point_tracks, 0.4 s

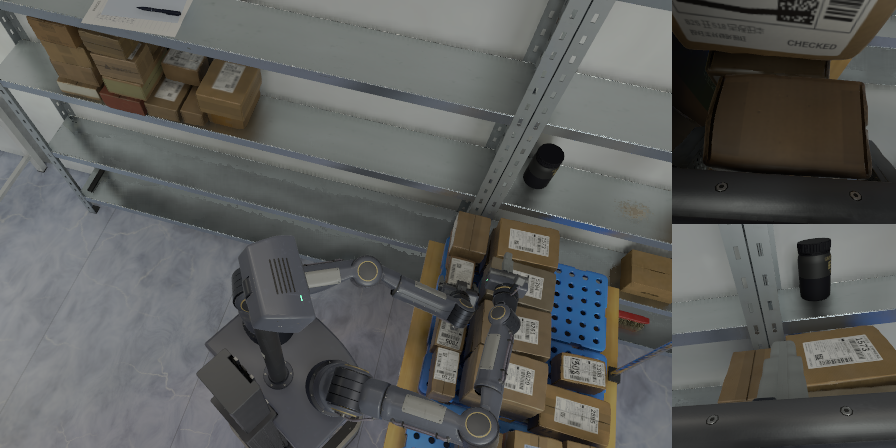R 513 100 1598, 25 -72 64, 96 26 -8, 0. L 413 202 1816, 18 -30 94, -96 -24 11, 100. Base. Camera 2583, 2 -48 -87
0: (505.1, 288.8, 1.521)
1: (503.7, 255.5, 1.599)
2: (510.3, 257.3, 1.597)
10: (458.0, 297.6, 1.704)
11: (439.2, 277.9, 1.823)
12: (474.3, 287.0, 1.810)
base: (0.000, 0.000, 0.000)

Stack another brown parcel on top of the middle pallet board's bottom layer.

0: (505.1, 288.7, 1.521)
1: (503.6, 255.5, 1.599)
2: (510.3, 257.3, 1.597)
10: (458.0, 298.5, 1.697)
11: (439.2, 278.7, 1.816)
12: (474.4, 287.8, 1.804)
